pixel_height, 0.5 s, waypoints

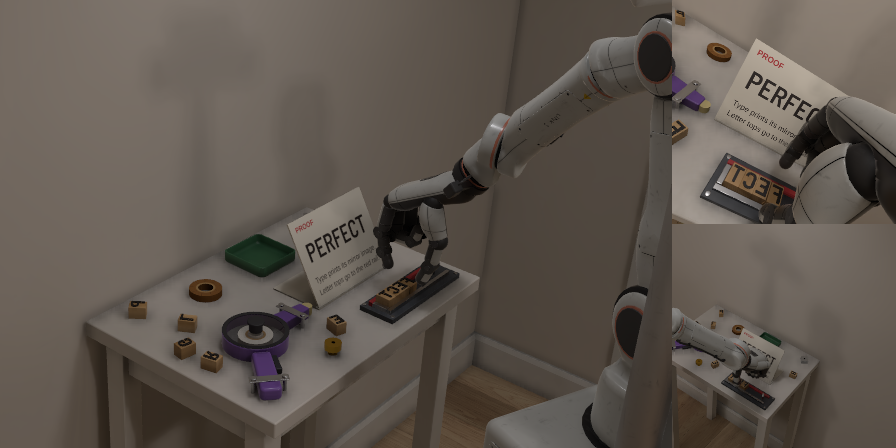R 174 929 1645, -7 100 -7, -76 0 65, 30, tips 21 31 177, 22 103 178, 9 61 101, -14 58 88, -31 56 80. Camera 993, 3 46 89, 100 -6 0

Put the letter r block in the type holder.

R323270108534484522501t500500500i500500500m500500504r500500504l501499504
